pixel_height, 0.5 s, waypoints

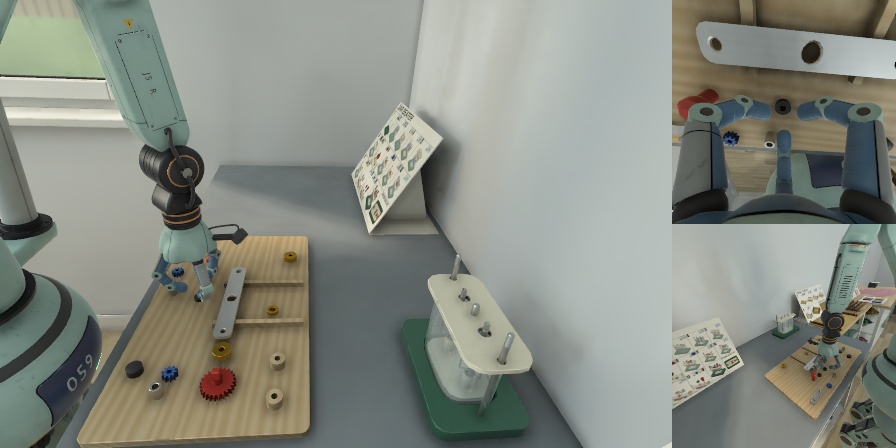R -245 456 530, 1 100 1, -36 1 -93, 32, tips 0 -24 133, 21 12 132, -21 12 132. Base. Camera 492, 2 49 87, 100 -4 0

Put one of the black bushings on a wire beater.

R199299010500500500501t500501500i501500500m500500500
